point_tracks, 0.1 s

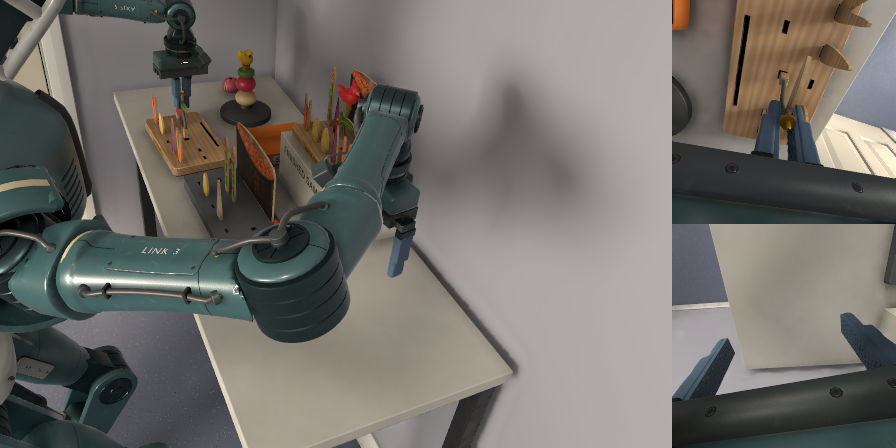R 48 27 855, -10 78 62, -56 -56 61, 110. L -358 -282 1381, -13 79 60, -83 24 -50, 9. Base. Camera 783, 10 -78 -62
0: (380.8, 171.9, 0.781)
1: (396.8, 268.9, 0.815)
2: (342.8, 216.7, 0.895)
10: (179.4, 51.5, 1.309)
11: (174.6, 102.2, 1.374)
12: (186.6, 100.5, 1.388)
base: (0.000, 0.000, 0.000)

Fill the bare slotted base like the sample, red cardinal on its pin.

0: (380.8, 172.0, 0.781)
1: (396.8, 269.0, 0.815)
2: (342.8, 216.8, 0.895)
10: (179.6, 52.9, 1.312)
11: (176.7, 103.2, 1.379)
12: (185.0, 102.0, 1.389)
